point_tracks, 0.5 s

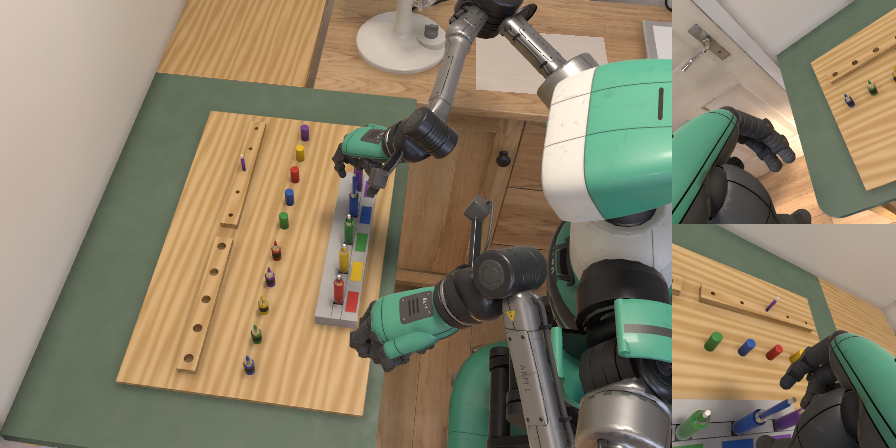R 35 -74 1284, -6 55 83, -78 -55 30, 30, tips 15 16 125, 15 77 126, 7 45 70, -10 42 63, -21 39 58. L 76 152 938, 1 59 80, 100 0 -1, 42, tips 15 -18 124, 23 -75 125, 6 -75 125, -10 -40 66, -21 -39 59. Base. Camera 1121, 0 -60 -80
0: (362.4, 134.6, 1.184)
1: (367.3, 187.7, 1.276)
2: (344.3, 172.3, 1.291)
3: (0.015, 0.016, 0.125)
4: (0.015, 0.077, 0.126)
5: (0.007, 0.045, 0.070)
6: (-0.010, 0.042, 0.063)
7: (-0.021, 0.039, 0.058)
10: (402.3, 295.1, 0.842)
11: (420.9, 344.8, 0.938)
12: (371.4, 344.7, 0.939)
13: (0.015, -0.018, 0.124)
14: (0.023, -0.075, 0.125)
15: (0.006, -0.075, 0.125)
16: (-0.010, -0.040, 0.066)
17: (-0.021, -0.039, 0.059)
base: (0.000, 0.000, 0.000)

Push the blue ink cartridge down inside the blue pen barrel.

0: (363.3, 146.6, 1.196)
1: (368.5, 199.3, 1.287)
2: (345.0, 183.6, 1.303)
3: (0.015, 0.015, 0.125)
4: (0.015, 0.078, 0.126)
5: (0.006, 0.044, 0.073)
6: (-0.010, 0.041, 0.065)
7: (-0.021, 0.039, 0.059)
10: (402.2, 295.2, 0.842)
11: (420.8, 344.8, 0.938)
12: (371.3, 344.7, 0.939)
13: (0.015, -0.017, 0.124)
17: (-0.021, -0.040, 0.059)
